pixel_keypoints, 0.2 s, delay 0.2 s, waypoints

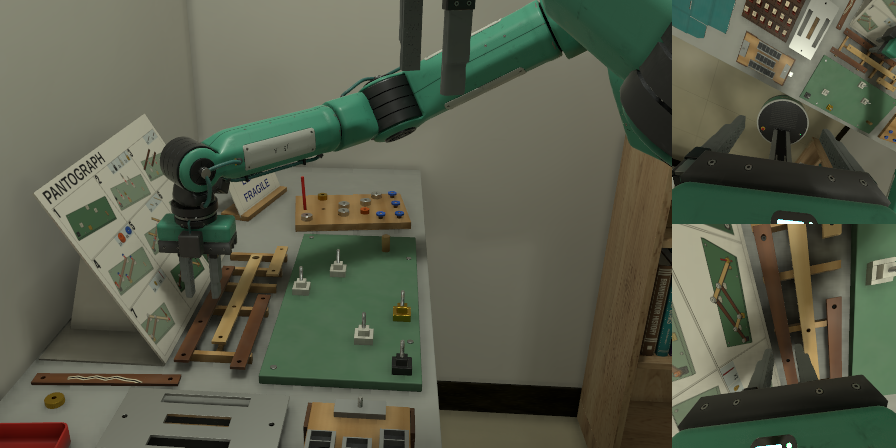R -211 103 1074, 1 91 41, 100 3 -9, 31. L 91 -150 654, 1 92 40, -21 -39 90, 110. Base. Camera 1361, 0 -92 -40

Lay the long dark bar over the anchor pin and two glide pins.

R361504505353606504384607504 L598104501 B500500500
